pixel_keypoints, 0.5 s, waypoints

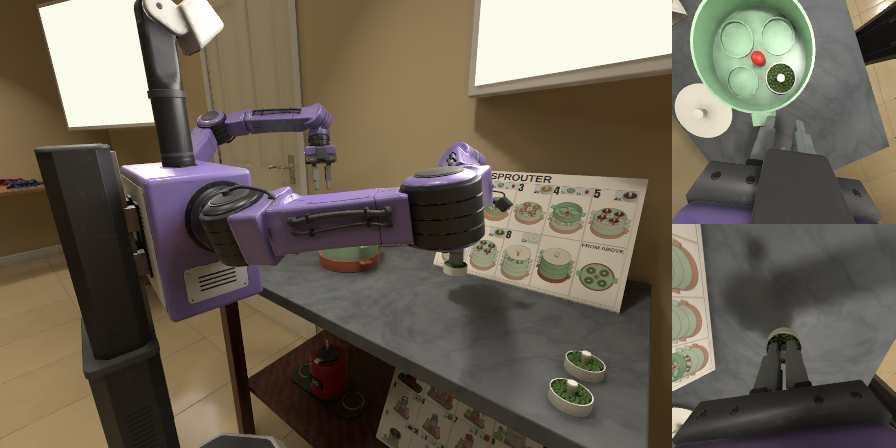R 274 76 744, 5 96 28, -40 27 -87, 11. L -42 -121 1037, 8 99 6, -98 9 -16, 26. Base. Camera 396, -4 -96 -28

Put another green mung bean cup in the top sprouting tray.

R579412599579482587578486603 L475405563467459584488456587 B500500500
